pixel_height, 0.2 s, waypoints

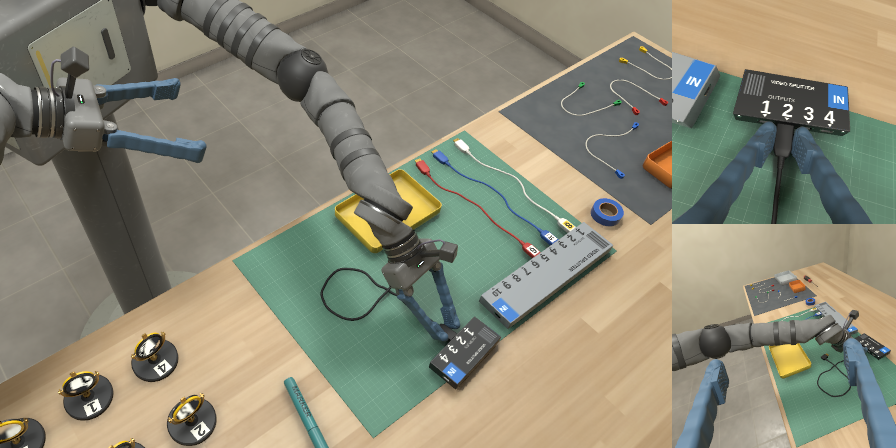R -204 606 673, 85 37 37, 39 2 -92, 124. L 218 990 560, 48 73 -48, -70 -1 -72, 18. Camera 1013, 2 78 63, 100 -2 0

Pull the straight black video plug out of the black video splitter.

R182118407 L442324023497500499482
